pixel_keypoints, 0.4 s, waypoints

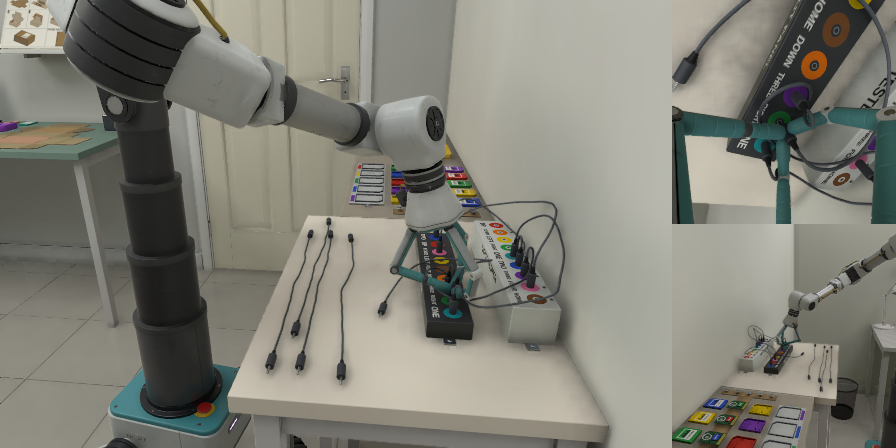R 189 127 754, 29 90 33, 95 -23 -20, 5, tips 0 -5 163, 10 5 167, -10 5 167. Base. Camera 426, 0 -93 -38

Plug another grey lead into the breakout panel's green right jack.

R600523503606626503619622505t500504498i489494493m513493493 B500500500
